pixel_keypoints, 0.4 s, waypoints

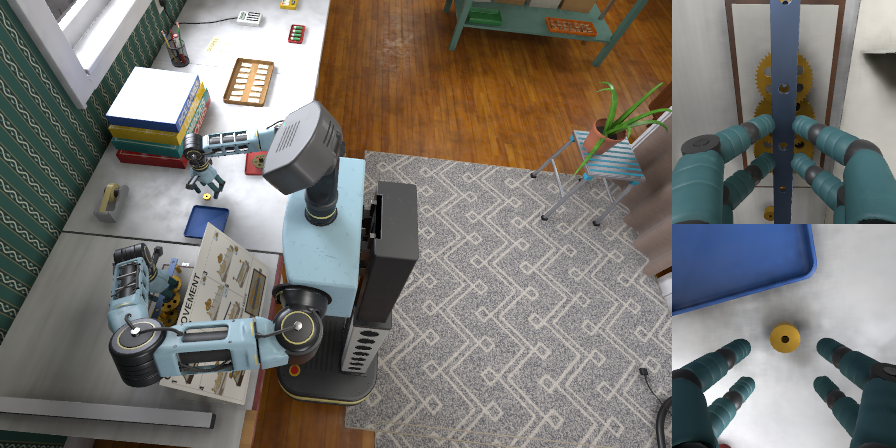R -464 -126 1380, -7 53 85, -94 -31 12, 52, tips 18 -34 131, 19 34 131, -19 34 131, -19 -34 131. L -503 201 1093, -7 53 85, 99 11 2, 12, tips 18 14 131, 19 -14 130, -19 -14 131, -19 14 130. Base. Camera 1166, 7 -53 -85

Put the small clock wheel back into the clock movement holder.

R366416500383453499364442500t500499500i500500500m500500500r500500500 L314578505331603504324603504t500485494i501524488m501524488r501475486 B500500500
